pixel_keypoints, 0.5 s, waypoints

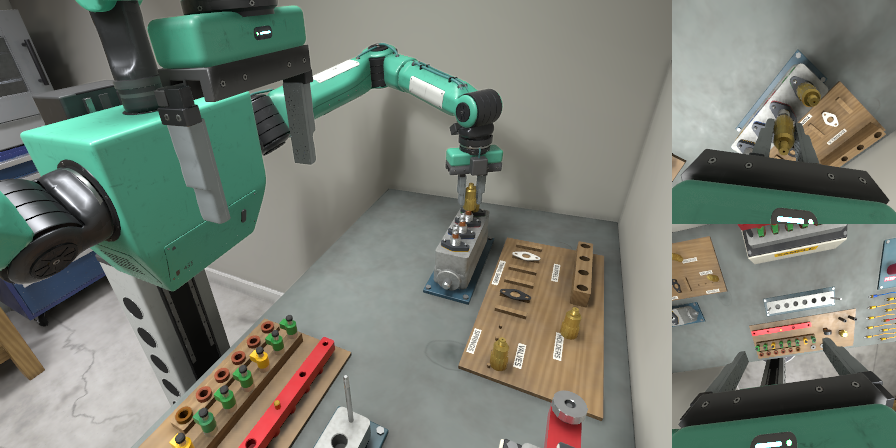R -61 -42 321, 9 86 50, -49 47 -73, 110. L 314 -59 887, 9 86 49, 100 -8 -5, 28. Base. Camera 592, -9 -86 -50

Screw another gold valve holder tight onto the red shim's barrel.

R396185500470387500372475500 L636395507640467506624468506 B500500500
